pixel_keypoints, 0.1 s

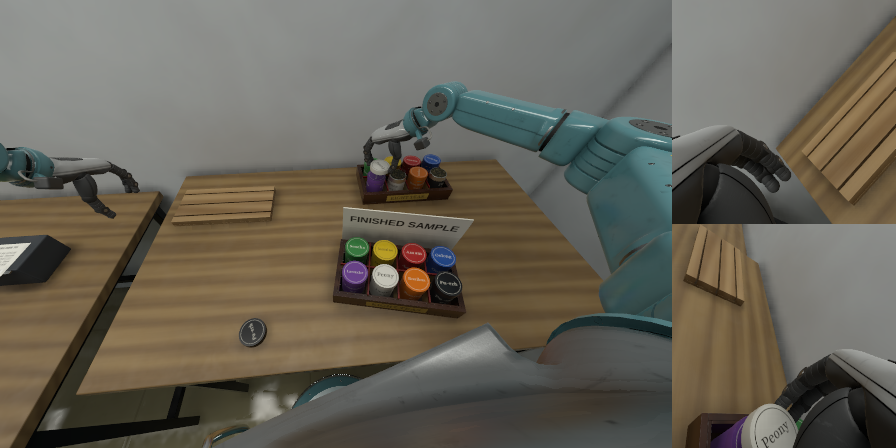R 125 -168 637, -1 60 80, -82 -46 34, 48, tips 15 14 124, 21 78 125, 4 77 125. L -500 -56 520, 0 62 78, -4 78 -62, 65, tips 15 -7 125, 22 -87 125, 4 -86 125. Base. Head -20 51. Camera 515, 0 -62 -78

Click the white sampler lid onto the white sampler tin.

R569345504566411508550401500t501511499i500493499m500497500 L238396500272485495298443504t500500500m500500500 B500500500
